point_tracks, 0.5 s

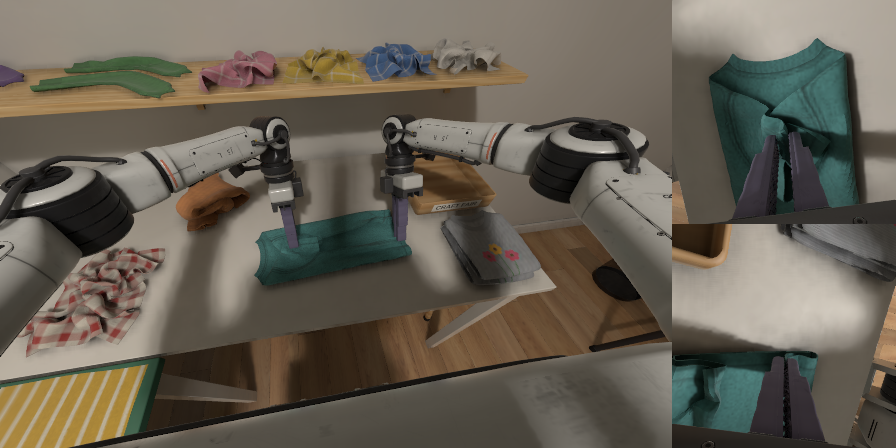R 170 29 593, 11 92 38, 20 35 -92, 3. L -110 42 574, 8 85 52, -22 -50 84, 13. Base. Head -9 51. Camera 1284, 0 -63 -78
0: (398.8, 189.7, 0.548)
1: (397.1, 232.3, 0.603)
2: (401.1, 235.7, 0.582)
10: (282.9, 196.8, 0.511)
11: (291.8, 236.0, 0.588)
12: (292.5, 243.2, 0.560)
base: (0.000, 0.000, 0.000)
head: (-0.154, 0.887)

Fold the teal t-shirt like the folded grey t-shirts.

0: (400.9, 187.8, 0.535)
1: (393.8, 225.4, 0.616)
2: (400.8, 233.7, 0.581)
10: (281.8, 191.1, 0.510)
11: (290.6, 227.6, 0.598)
12: (291.7, 238.0, 0.561)
